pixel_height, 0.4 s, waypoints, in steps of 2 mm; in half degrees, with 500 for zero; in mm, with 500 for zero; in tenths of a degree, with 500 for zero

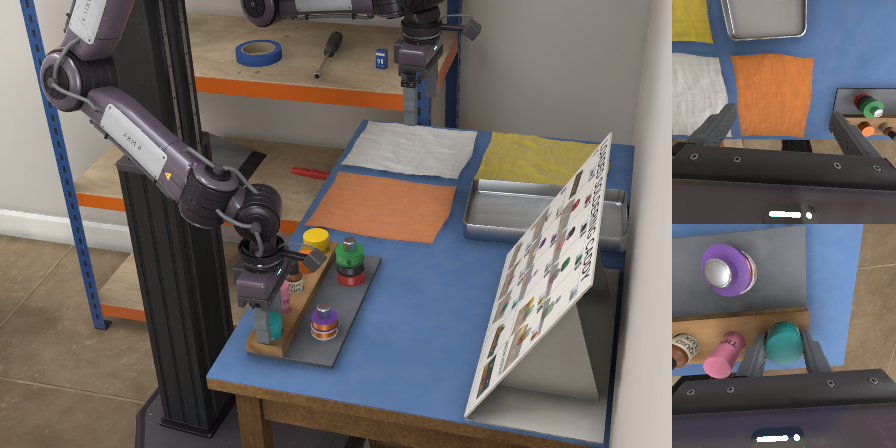R -144 931 1172, 0 100 0, -29 0 -96, 39. L 118 731 1529, 0 100 0, -37 0 -93, 110. Base. Camera 1755, -2 54 84, 100 4 0

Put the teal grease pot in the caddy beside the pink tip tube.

R268325412500500500515 L420103512 B500500500
